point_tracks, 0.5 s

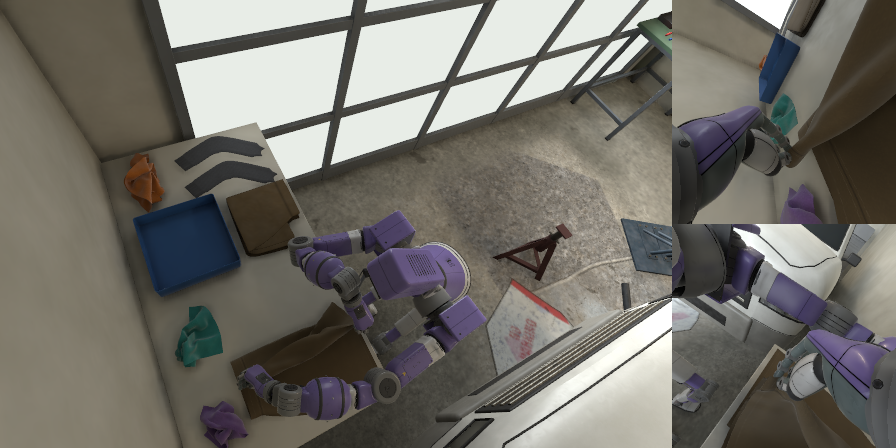R 87 335 1301, -6 44 90, 53 78 -34, 0, tips 16 46 122, 24 55 125, 4 54 124, -13 50 122. L -288 525 1235, -57 56 60, 51 81 -27, 0, tips 16 -47 121, 24 -59 126, 4 -49 121, -12 -50 122. Base. Camera 1469, 15 -46 -87
0: (364.7, 312.4, 1.194)
1: (358.6, 317.7, 1.305)
2: (361.8, 322.7, 1.298)
3: (0.016, 0.046, 0.122)
4: (0.024, 0.055, 0.125)
5: (0.004, 0.054, 0.124)
6: (-0.013, 0.050, 0.122)
10: (263.9, 371.6, 1.164)
11: (248.3, 386.5, 1.233)
12: (245.5, 380.8, 1.238)
13: (0.016, -0.047, 0.121)
14: (0.024, -0.059, 0.126)
15: (0.004, -0.049, 0.121)
16: (-0.012, -0.050, 0.122)
base: (0.000, 0.000, 0.000)

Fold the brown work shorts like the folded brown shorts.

3: (0.020, 0.073, 0.106)
4: (0.020, 0.037, 0.117)
5: (0.004, 0.046, 0.120)
6: (-0.013, 0.051, 0.122)
10: (262.5, 368.3, 1.168)
11: (247.1, 383.3, 1.236)
12: (244.3, 377.7, 1.242)
13: (0.019, -0.072, 0.106)
14: (0.020, -0.035, 0.115)
15: (0.004, -0.047, 0.120)
base: (0.001, 0.007, 0.000)
